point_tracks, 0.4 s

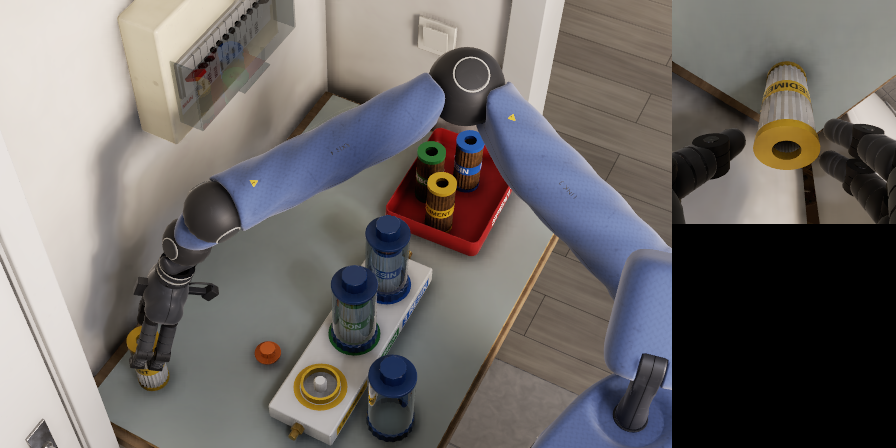R -325 193 1767, -37 64 68, 13 76 -64, 66, tips 0 -45 176, 15 44 178, -15 43 178. Camera 2472, -1 -63 -77
0: (162.3, 295.1, 1.686)
1: (143.8, 316.0, 1.794)
2: (144.1, 357.7, 1.739)
3: (0.000, -0.045, 0.176)
4: (0.015, 0.044, 0.178)
5: (-0.015, 0.043, 0.178)

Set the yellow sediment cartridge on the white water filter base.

0: (162.6, 297.6, 1.691)
1: (144.0, 318.0, 1.800)
2: (144.4, 360.2, 1.744)
3: (0.000, -0.046, 0.176)
4: (0.015, 0.045, 0.178)
5: (-0.015, 0.044, 0.178)
